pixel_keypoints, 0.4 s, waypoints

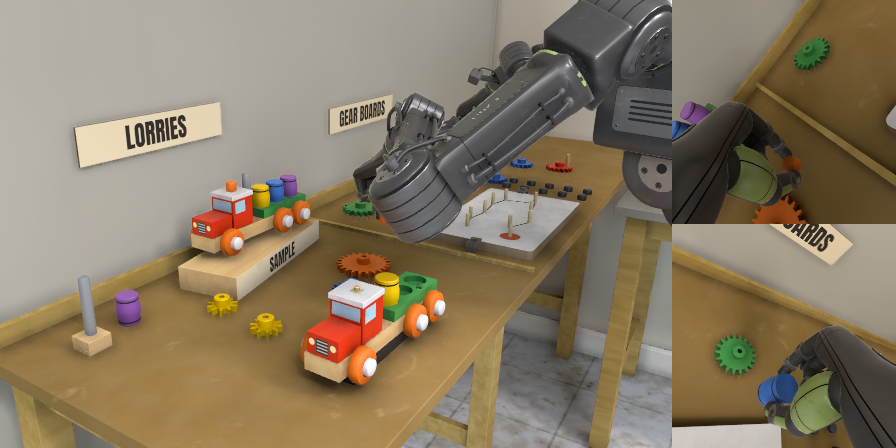R 308 -182 1445, -1 94 34, -54 -29 79, 18, tips 15 24 124, 16 68 125, 6 45 63, -10 43 56, -22 42 50. L 88 -18 1162, 0 94 33, 56 28 -78, 5, tips 15 -32 124, 16 -60 125, 7 -45 63, -10 -42 56, -22 -42 51. Base. Camera 1244, 1 -94 -34

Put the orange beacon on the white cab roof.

R636303499636382504628380495t500511498i501490498m500499501r500500500l501499501 L548390499549487501543483498t501488497i502511496m500500500r500501501l500500500 B447609503
